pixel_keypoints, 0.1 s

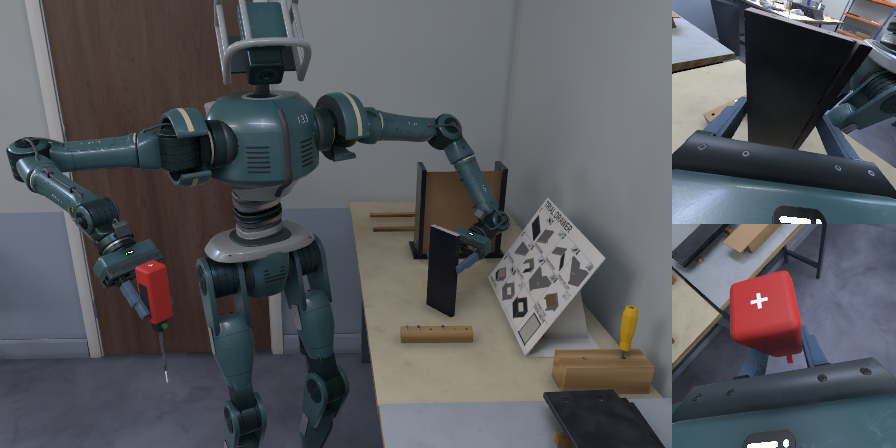R -333 151 1099, 57 80 -17, -63 30 -72, 42. L 295 100 1609, -76 50 -41, -60 -29 75, 95. Base. Camera 829, -1 -93 -36

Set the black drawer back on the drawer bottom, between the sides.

R288541500333612497308629503 L636523502594548500622568505 B500500500
